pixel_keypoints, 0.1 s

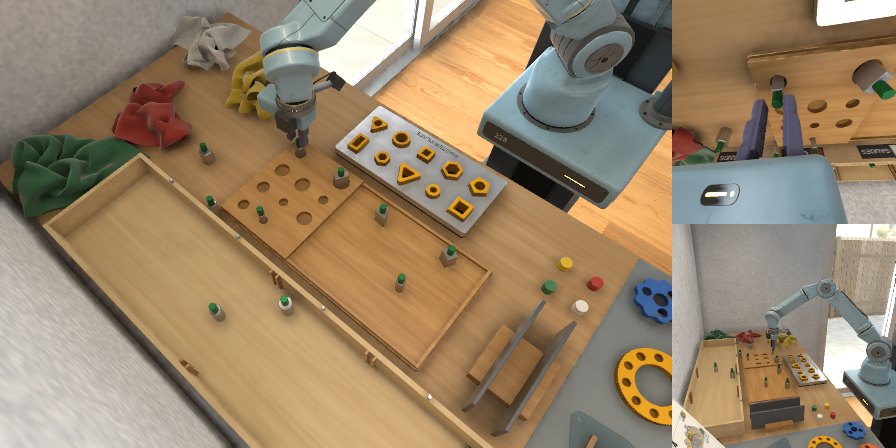R -66 -162 866, 2 50 87, 81 50 -31, 19. Base. Camera 737, -3 -50 -87

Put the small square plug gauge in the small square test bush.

R458306508461372504469379510 B500500500
